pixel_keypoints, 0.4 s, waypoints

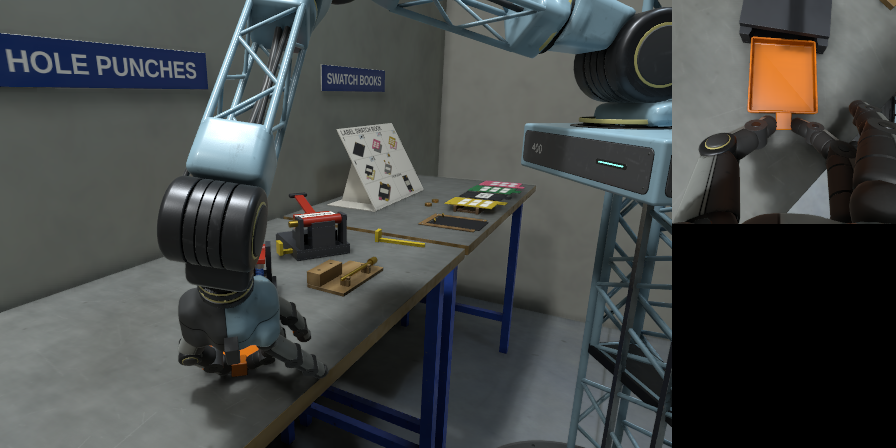R -133 187 633, -8 68 73, 98 -9 19, 16, tips 0 -21 175, 30 94 177, 0 18 177, -30 107 171. Base. Camera 378, -1 -96 -26

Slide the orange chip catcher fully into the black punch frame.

R388628520391697522406695516t500513495i500500500m500481492r500501500 B500500500
